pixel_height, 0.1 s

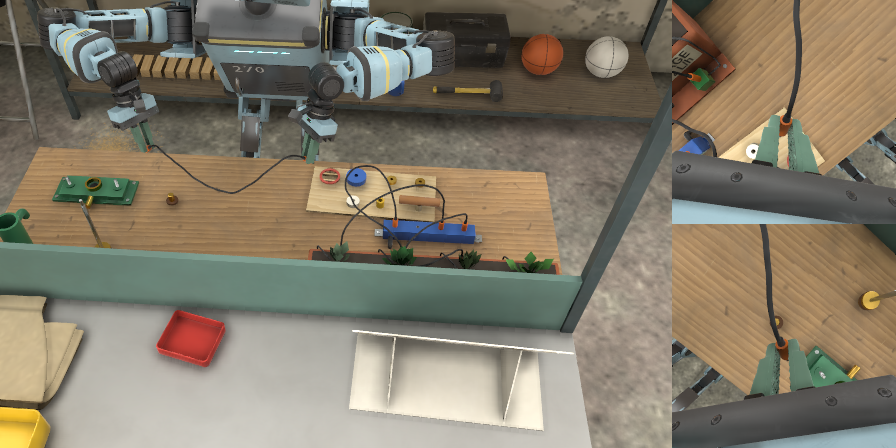R -495 1200 1266, 18 94 -28, -67 -10 -74, 12. L -77 1201 1224, -23 94 -26, -55 10 83, 12. Base. Camera 1398, 0 77 64, 100 1 0

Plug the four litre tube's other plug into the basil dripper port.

R156137213494510487488 L309146215495490513488 B500500500
